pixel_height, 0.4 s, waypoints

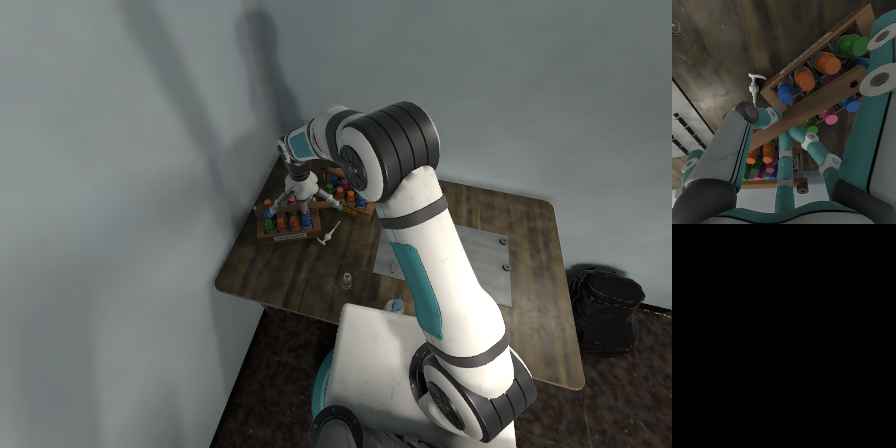R -101 742 524, 1 100 0, -12 1 99, 17, tips 0 -17 146, 112 -36 129, 7 14 145, -7 14 145, -111 -36 130. Base. Camera 923, 0 86 52, 100 0 0

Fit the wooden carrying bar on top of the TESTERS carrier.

R280195189501496501485t500524485i500500500m495481489r505482490l499500500 B500500500
